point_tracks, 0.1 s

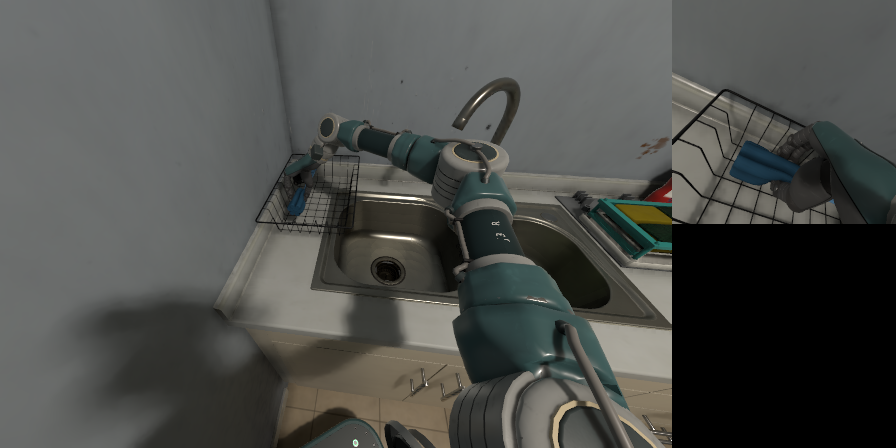R -110 -81 676, -3 82 57, -97 -16 18, 13, tips 15 32 124, 24 59 125, 7 59 125, -10 43 56, -22 42 51. Base. Head -25 44. Camera 1347, 0 -72 -70
0: (295.7, 157.0, 0.607)
1: (303.6, 197.0, 0.673)
2: (293.5, 195.6, 0.679)
3: (0.015, 0.032, 0.124)
4: (0.024, 0.059, 0.125)
5: (0.007, 0.059, 0.125)
6: (-0.010, 0.043, 0.056)
7: (-0.022, 0.042, 0.051)
base: (0.000, 0.000, 0.000)
head: (-0.437, 0.767)

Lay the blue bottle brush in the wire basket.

0: (297.1, 166.9, 0.627)
1: (302.8, 204.5, 0.694)
2: (296.7, 203.6, 0.698)
3: (0.017, 0.050, 0.118)
4: (0.022, 0.050, 0.122)
5: (0.006, 0.050, 0.121)
7: (-0.021, 0.042, 0.051)
